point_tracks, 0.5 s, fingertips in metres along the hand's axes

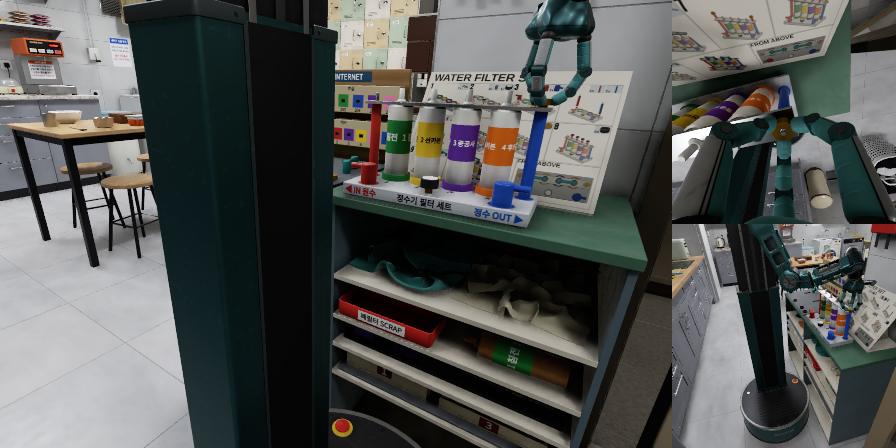R 365 -221 643, -2 93 36, 22 35 -91, 19, tips 0 -18 152, 15 9 150, -15 9 150. Base. Camera 983, 2 -94 -35
0: (560.1, 19.0, 0.600)
1: (535.8, 96.2, 0.661)
2: (552.2, 97.1, 0.625)
3 thumb: (0.000, -0.018, 0.152)
4 index: (0.015, 0.009, 0.150)
5 middle: (-0.015, 0.009, 0.150)
base: (0.000, 0.000, 0.000)

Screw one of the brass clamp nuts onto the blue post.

0: (560.0, 18.5, 0.601)
1: (536.2, 95.9, 0.653)
2: (551.6, 96.4, 0.633)
3 thumb: (0.000, -0.016, 0.151)
4 index: (0.014, 0.008, 0.149)
5 middle: (-0.014, 0.008, 0.150)
